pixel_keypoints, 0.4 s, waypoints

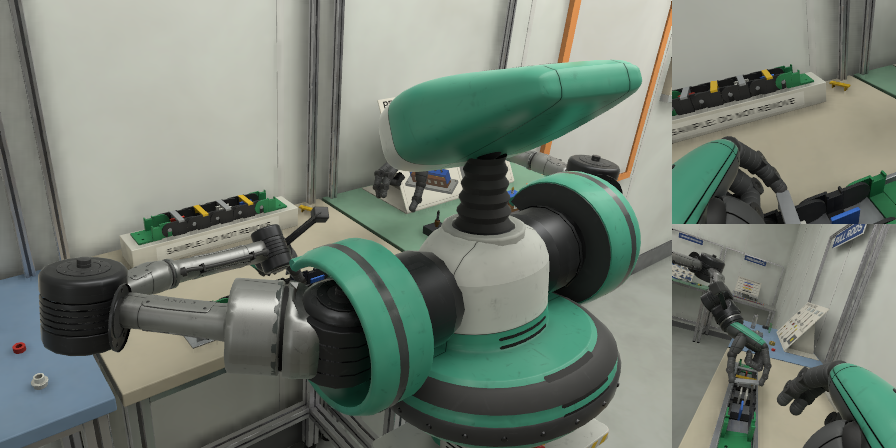R 133 -54 1299, -32 94 -11, -83 -33 -46, 69, tips 15 5 125, 23 89 125, 6 89 126, -10 40 66, -22 39 59. L -84 94 1176, 33 60 73, 55 51 -66, 33, tips 15 -14 124, 15 -78 125, 7 -45 63, -10 -42 56, -22 -42 51. Base. Camera 1562, 4 -89 -45

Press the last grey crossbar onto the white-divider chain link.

R577384500576472500544450500t500500500i500500500m500499500r500500500l500500500 L431521502461583506451566498t500491499i501508499m500500500r500501501l501500501 B500500500
